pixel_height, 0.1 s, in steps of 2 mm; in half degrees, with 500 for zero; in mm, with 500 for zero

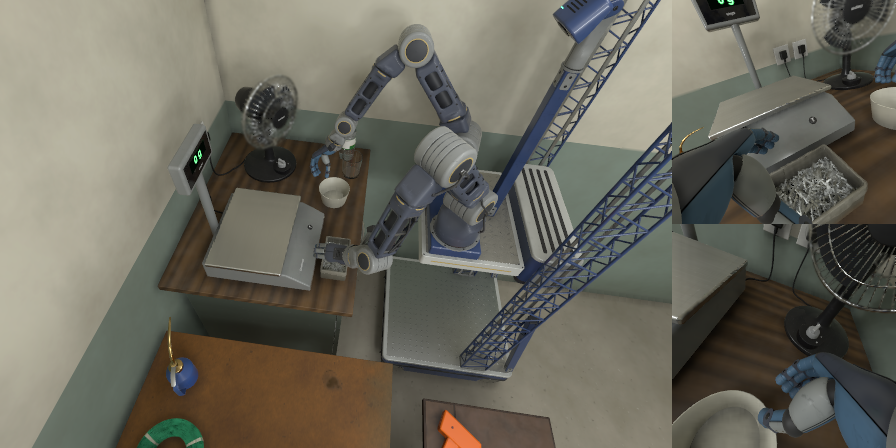R -7 968 1001, 8 88 -46, -84 30 44, 33, tips 13 17 105, 18 62 105, 3 62 105, -10 63 102. L 49 957 651, 7 84 54, 99 0 -13, 81, tips 13 22 97, 18 -101 97, 3 -101 99, -11 -101 96. Camera 1946, 4 78 62, 100 -5 0

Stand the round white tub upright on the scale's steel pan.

R320174486500500500490t500505500i500490500m500490500r500495500 L336250492t500496502i500501500m500500500r500504502
